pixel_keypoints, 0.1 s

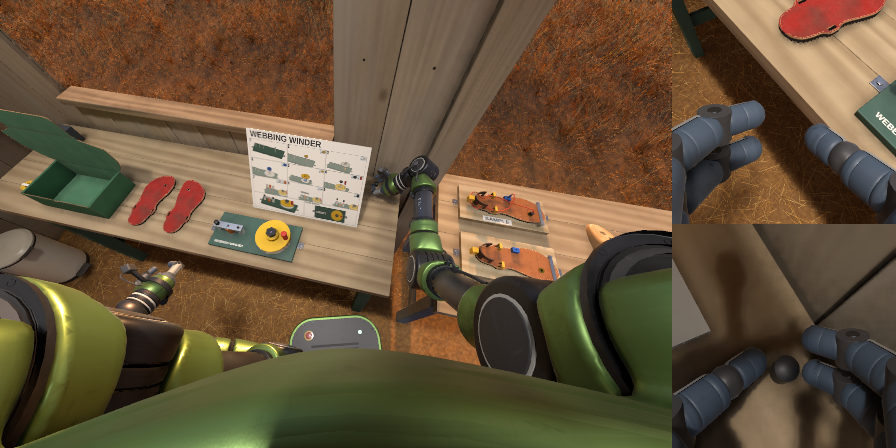R 168 -172 955, -35 -23 91, 61 -79 4, 20, tips 0 -19 145, 12 19 146, -12 18 147. L -496 130 658, -45 -25 86, 81 -52 27, 24, tips 0 21 145, 12 -20 147, -12 -20 146. Base. Head -4 62. Camera 1584, 0 -47 -88

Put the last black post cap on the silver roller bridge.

R555440501537442501541433501t500504500i500496500m500494500 L318597500337559501318574498t500500500i500499500m500500500 B500500500
